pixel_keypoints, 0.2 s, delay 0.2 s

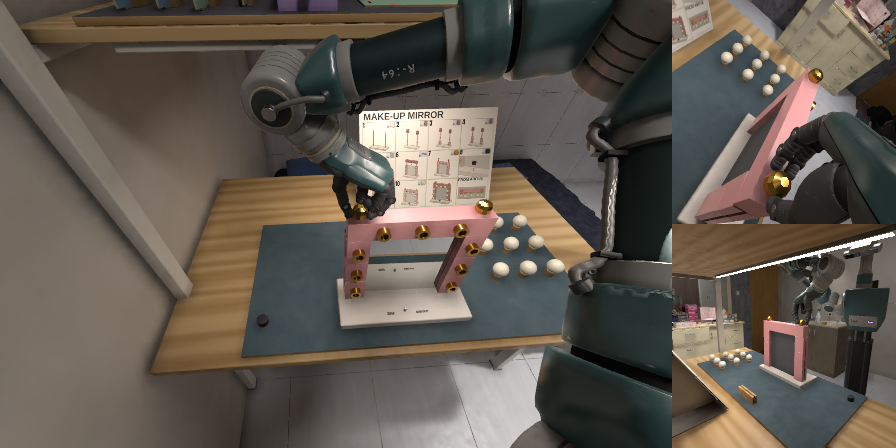R 42 -25 454, 0 71 70, 100 -6 6, 21, tips 11 27 124, 24 63 124, 6 62 125, -10 42 56, -22 42 51. Base. Head -17 45. Camera 592, 0 -71 -71

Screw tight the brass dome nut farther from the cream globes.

R530365474514478452535458503t502496499i500507500m500508500r500500502l501499501
